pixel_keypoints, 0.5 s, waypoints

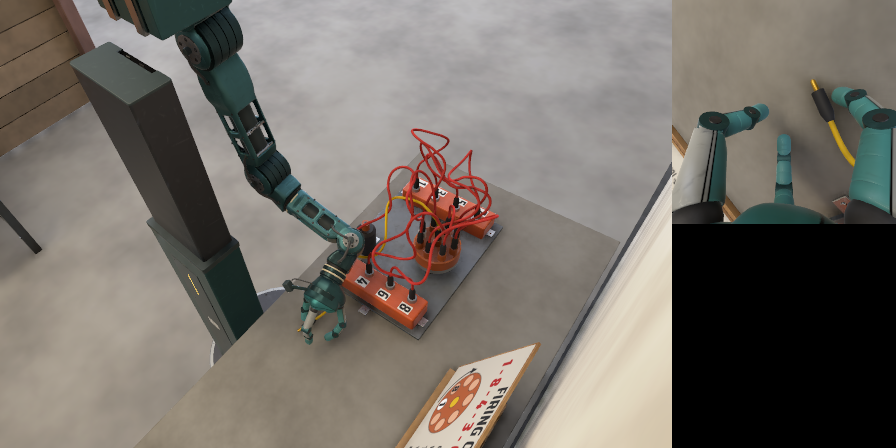R -48 269 1271, -20 88 43, 52 -27 81, 68, tips 0 -29 153, 60 35 152, -25 14 152. Base. Camera 1180, -8 -64 -77

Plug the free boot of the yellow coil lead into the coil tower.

R488598503467666509487646502t500500500i500500501m499500500 B501500500
